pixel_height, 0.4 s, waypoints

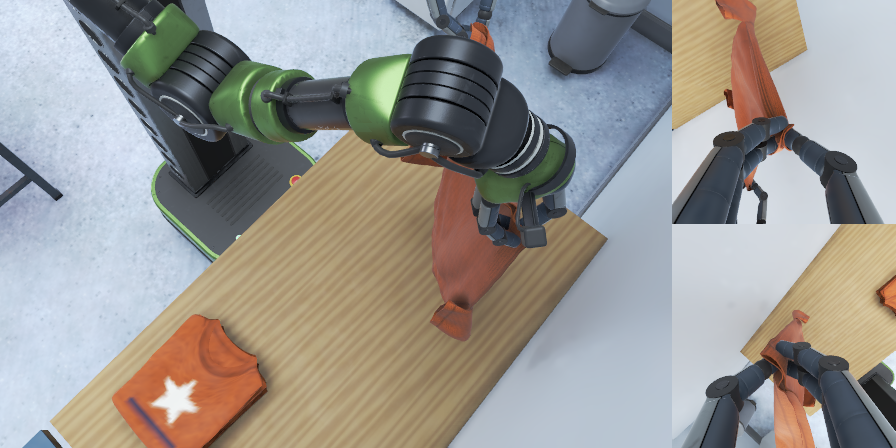R 200 562 205, 19 97 -17, -98 18 -7, 0, tips 0 -8 145, 12 0 146, -12 3 146. L 186 563 483, 50 74 -45, 86 -38 33, 0, tips 0 3 145, 12 -5 147, -12 -7 148. Base. Camera 1102, 0 94 35, 100 -1 0

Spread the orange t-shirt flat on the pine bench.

R531230527498480506500t500532478i500474484m500474484 L452039526488490502500t500468477i500527484m500529483 B500500500
